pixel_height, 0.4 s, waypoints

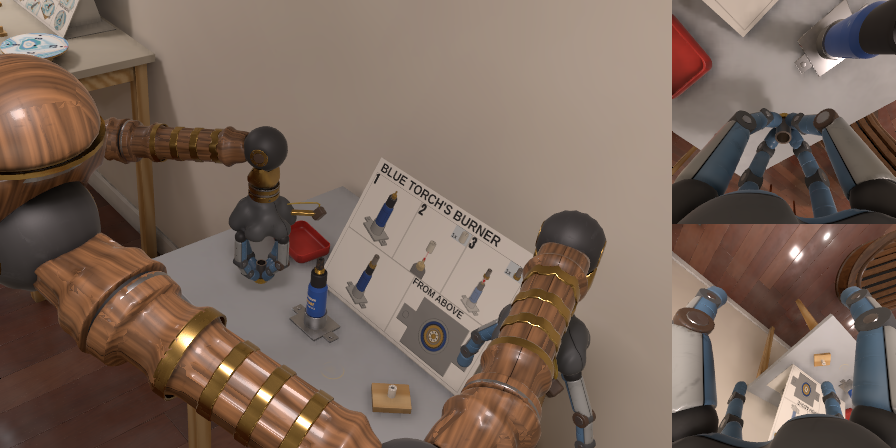R 332 840 793, 0 100 0, -62 0 79, 195, tips 0 -110 179, 109 0 179, 0 109 179, -109 0 179. L -68 1029 1298, 0 100 0, 74 0 -68, 15, tips 0 17 178, 17 -1 179, 0 -17 179, -17 0 178. Base. Camera 1107, 5 57 82, 100 -8 0

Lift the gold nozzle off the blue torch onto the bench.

R520403267500500500500 L258283036500502500485t500481488i470501480m502527482r527500482 B500500500
